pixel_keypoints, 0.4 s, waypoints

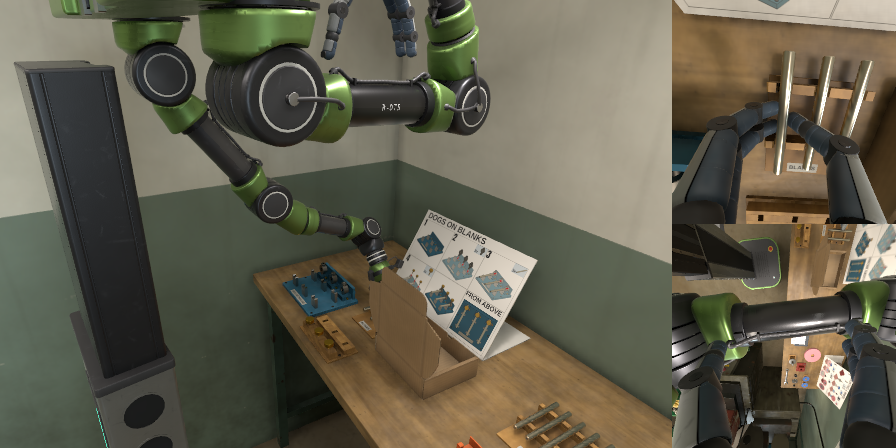R 50 -256 634, 0 92 39, 80 -24 55, 126, tips 0 -75 146, 12 74 147, -12 74 147. L 148 246 1357, 12 89 45, 47 34 -81, 6, tips 0 11 145, 12 -13 147, -12 -11 147. Base. Camera 1642, 0 -92 -39

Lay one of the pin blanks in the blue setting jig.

R536115499 L528539486533590490530587484t500488495i500510496m500511496 B500500500
